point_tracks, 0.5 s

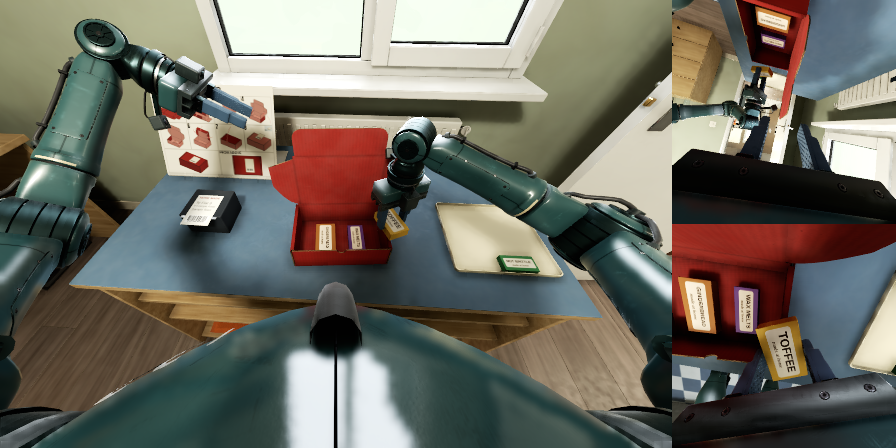R 136 -9 545, 1 65 76, 93 -29 24, 49. L -186 -216 446, 86 30 40, -4 -76 65, 40. Base. Head 0 50. Camera 533, 0 -64 -77
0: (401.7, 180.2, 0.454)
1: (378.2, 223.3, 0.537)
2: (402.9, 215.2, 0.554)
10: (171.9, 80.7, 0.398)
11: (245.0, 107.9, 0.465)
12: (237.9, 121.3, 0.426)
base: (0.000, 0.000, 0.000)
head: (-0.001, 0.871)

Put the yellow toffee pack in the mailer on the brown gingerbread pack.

0: (333.4, 177.9, 0.470)
1: (321.7, 216.4, 0.561)
2: (345.4, 215.6, 0.563)
10: (171.6, 80.6, 0.397)
11: (244.8, 107.9, 0.465)
12: (237.7, 121.2, 0.426)
head: (-0.003, 0.871)
